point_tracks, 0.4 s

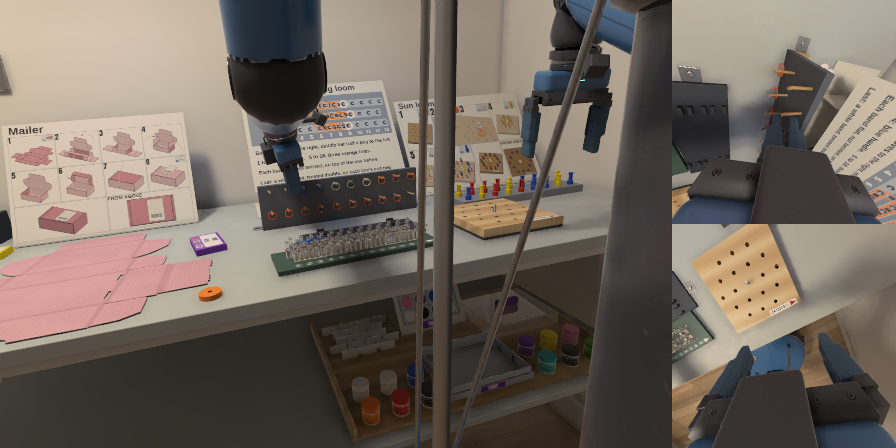R 380 -131 639, 8 91 42, 100 -7 -4, 94. L -94 -86 835, 11 72 69, -34 -62 71, 11. Base. Camera 250, -8 -96 -28
0: (571.1, 70.0, 0.589)
1: (524.5, 148.6, 0.641)
2: (593.0, 143.1, 0.636)
10: (281.4, 137.1, 0.752)
11: (290.8, 180.6, 0.846)
12: (294.4, 188.3, 0.824)
base: (0.000, 0.000, 0.000)

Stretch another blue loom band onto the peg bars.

0: (571.2, 69.9, 0.588)
1: (524.5, 148.6, 0.641)
2: (593.1, 143.1, 0.636)
10: (282.6, 139.6, 0.757)
11: (291.8, 182.7, 0.850)
12: (295.4, 190.3, 0.828)
